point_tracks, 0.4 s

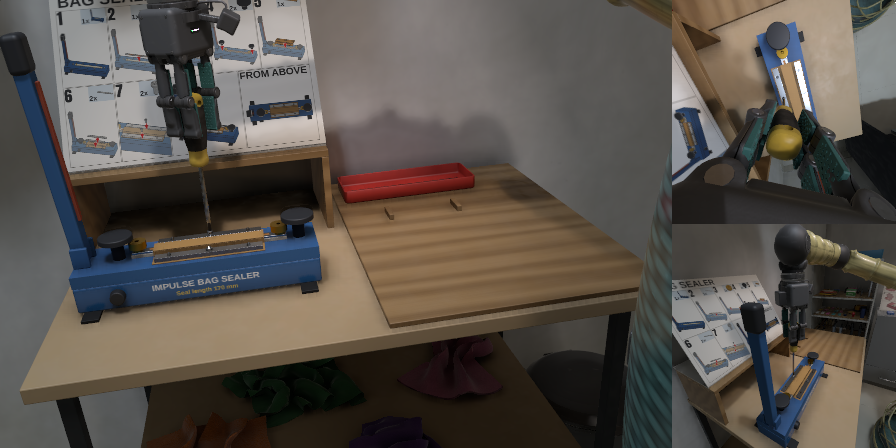R -195 -142 856, 8 91 40, -42 39 -82, 31. Base. Camera 435, -7 -92 -40
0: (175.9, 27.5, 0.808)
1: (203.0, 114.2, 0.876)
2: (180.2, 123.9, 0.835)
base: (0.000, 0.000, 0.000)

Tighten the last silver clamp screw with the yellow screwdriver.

0: (174.8, 31.3, 0.808)
1: (198.0, 121.3, 0.858)
2: (183.2, 123.5, 0.854)
